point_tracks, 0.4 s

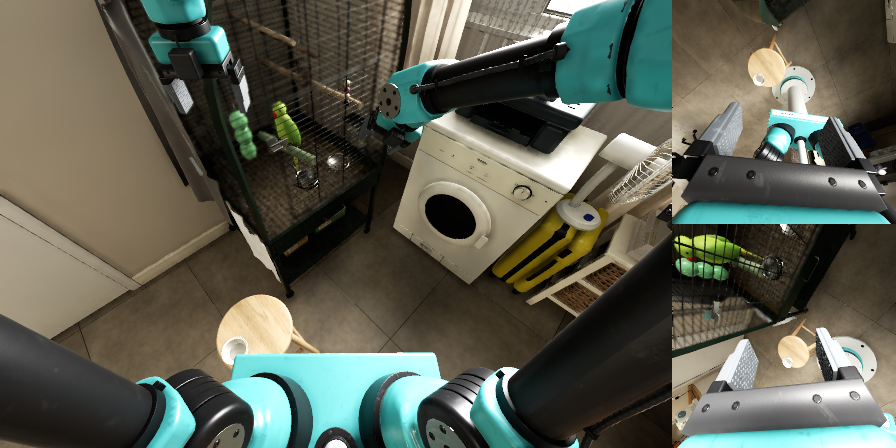R 102 -204 608, -38 14 92, 89 34 31, 72. L -217 -217 450, 0 59 81, 100 -1 0, 94. Camera 1492, 0 -59 -81
0: (410.2, 110.5, 0.498)
1: (361.3, 129.0, 0.593)
2: (393.3, 146.0, 0.622)
10: (179.4, 16.4, 0.353)
11: (245.1, 100.6, 0.450)
12: (180.7, 100.9, 0.450)

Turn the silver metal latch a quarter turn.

0: (377.1, 146.1, 0.536)
1: (332.2, 139.3, 0.610)
2: (353.3, 161.7, 0.656)
10: (179.5, 16.4, 0.353)
11: (245.2, 100.6, 0.450)
12: (180.8, 100.9, 0.450)
